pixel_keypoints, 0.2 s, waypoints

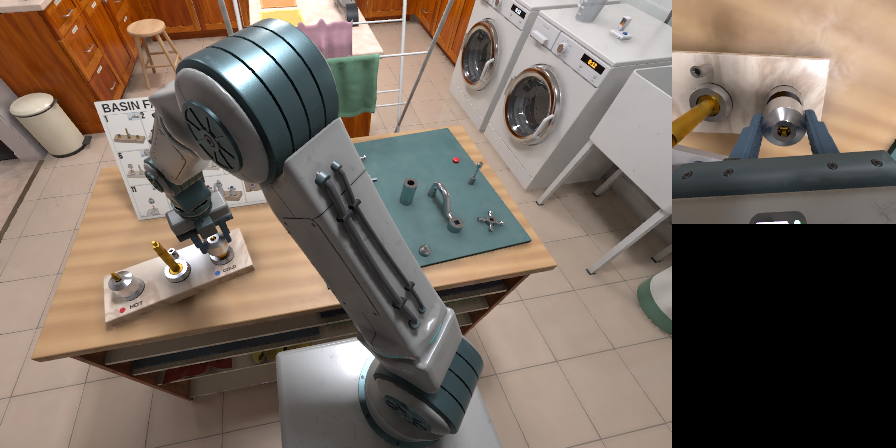R -272 41 703, 0 59 81, 84 -44 32, 46. Base. Camera 682, 0 -59 -80

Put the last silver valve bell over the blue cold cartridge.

R361480514369537515392521509 B500500500
